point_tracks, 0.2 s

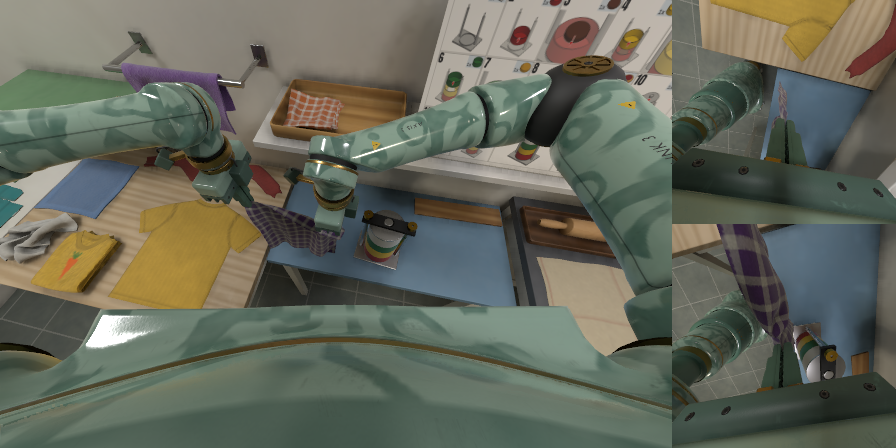R -3 0 513, 1 42 91, 22 -89 41, 2. L -196 -52 491, 7 46 88, 20 -87 44, 2. Base. Camera 737, 0 -48 -88
0: (333.1, 195.3, 0.404)
1: (332.7, 227.3, 0.509)
2: (334.8, 218.8, 0.518)
10: (216.2, 160.4, 0.385)
11: (247.4, 195.2, 0.496)
12: (243.6, 203.4, 0.487)
base: (0.000, 0.000, 0.000)

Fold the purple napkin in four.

0: (333.4, 202.1, 0.424)
1: (333.0, 231.3, 0.528)
2: (334.9, 223.7, 0.537)
10: (221.6, 169.5, 0.404)
11: (250.5, 201.4, 0.515)
12: (247.2, 208.8, 0.506)
